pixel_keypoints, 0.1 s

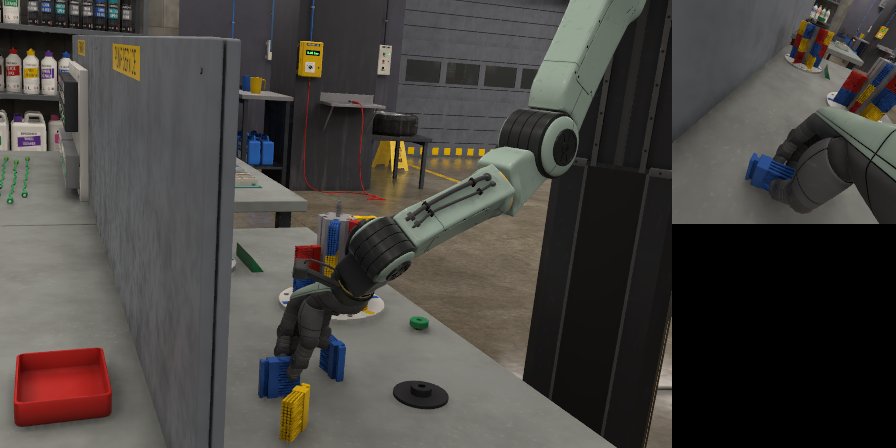R -68 214 1088, -33 94 13, -30 -24 92, 14, tips 19 39 148, 31 71 150, 8 72 150, -13 48 77. Base. Camera 510, 7 -97 -23

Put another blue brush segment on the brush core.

R481587502458698508454690496t502519495i498490497m500493497r500500497 B500500500
